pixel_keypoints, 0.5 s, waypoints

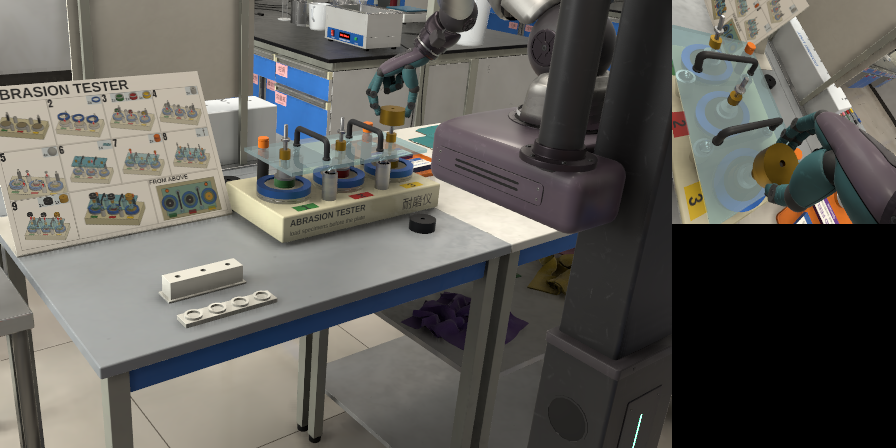R 119 -242 1582, -5 92 40, -97 -14 18, 45, tips 15 16 124, 24 75 125, 6 76 125, -10 43 55, -22 42 51. Base. Camera 584, 6 -92 -39

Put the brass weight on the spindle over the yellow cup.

R559246503571334502538329503t500497500i500503500m500503500r500500500l500500500 B500500500
